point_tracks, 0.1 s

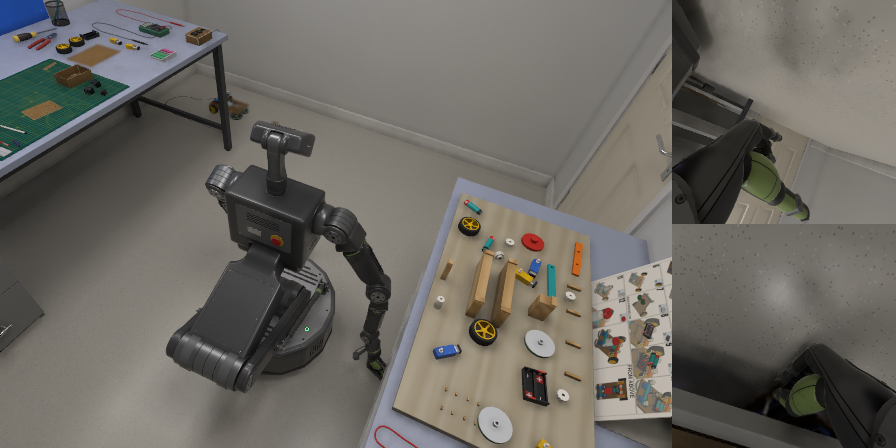R 206 660 1739, 61 79 -9, -41 41 81, 0, tips 16 38 124, 21 52 126, 2 52 126, -12 52 122, -27 49 109. L -157 -16 2099, 77 -48 42, -49 -87 -8, 70, tips 15 12 123, 15 -101 125, 6 -44 74, -10 -41 66, -22 -39 59. Base. Camera 1727, 10 -68 -73
0: (365.8, 354.4, 1.750)
1: (384.3, 377.0, 1.731)
2: (381.9, 377.5, 1.747)
3: (0.016, 0.038, 0.124)
4: (0.021, 0.052, 0.126)
5: (0.002, 0.052, 0.126)
6: (-0.012, 0.052, 0.122)
7: (-0.027, 0.049, 0.109)
10: (285.5, 231.3, 2.049)
11: (300.3, 212.5, 2.096)
12: (309.0, 227.5, 2.103)
13: (0.015, 0.012, 0.123)
14: (0.015, -0.101, 0.125)
15: (0.006, -0.044, 0.074)
16: (-0.010, -0.041, 0.066)
17: (-0.022, -0.039, 0.059)
base: (0.000, 0.000, 0.000)

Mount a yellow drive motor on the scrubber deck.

0: (366.1, 353.5, 1.753)
1: (384.6, 376.0, 1.734)
2: (382.2, 376.5, 1.751)
3: (0.023, 0.086, 0.092)
4: (0.017, 0.013, 0.101)
5: (0.005, 0.040, 0.119)
6: (-0.010, 0.041, 0.116)
7: (-0.027, 0.050, 0.109)
10: (285.5, 231.3, 2.049)
11: (300.3, 212.5, 2.096)
12: (308.9, 227.4, 2.103)
14: (0.015, -0.106, 0.123)
17: (-0.021, -0.040, 0.059)
